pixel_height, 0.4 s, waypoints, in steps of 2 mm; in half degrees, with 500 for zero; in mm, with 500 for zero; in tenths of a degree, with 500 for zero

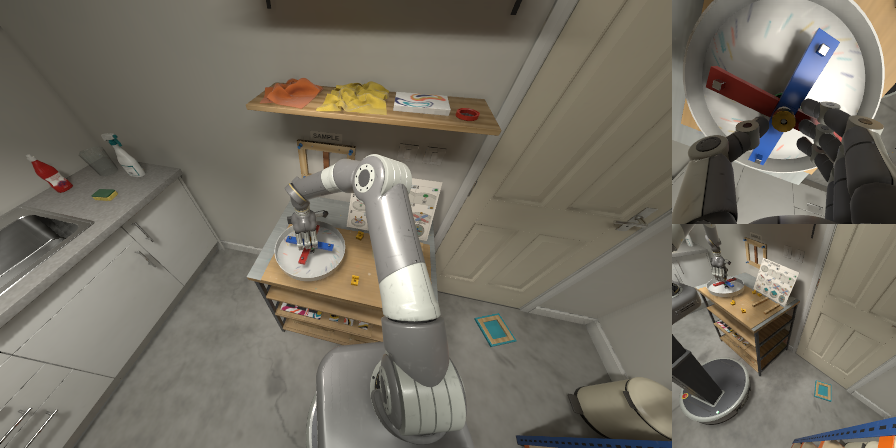R -131 797 631, 0 100 0, 20 0 -98, 40, tips 0 -33 176, 30 30 178, 0 31 178, -30 31 178. Base. Camera 1759, 0 74 67, 100 0 0

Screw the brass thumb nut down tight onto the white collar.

R306238481500482500501t500499500i500500500m500499499r500498499 B500500500
